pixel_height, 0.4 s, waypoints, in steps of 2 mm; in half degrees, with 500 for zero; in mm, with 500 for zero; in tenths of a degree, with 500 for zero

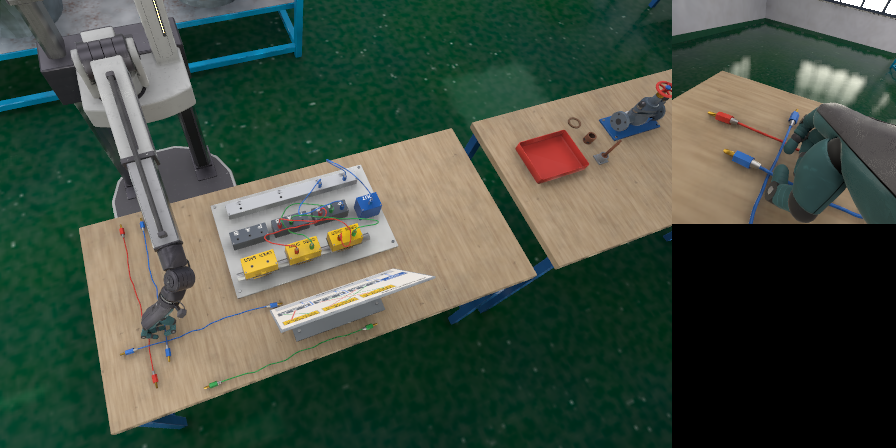R -415 1449 283, 15 90 -42, -94 0 -34, 3, tips 18 32 104, 18 64 105, 6 37 87, -9 31 78, -18 32 70. Base. Camera 2276, 8 90 43, 100 -9 0

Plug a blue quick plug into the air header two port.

R165344409500504500499t500500500i500500500m500500500r499500499l501501500 B500500500
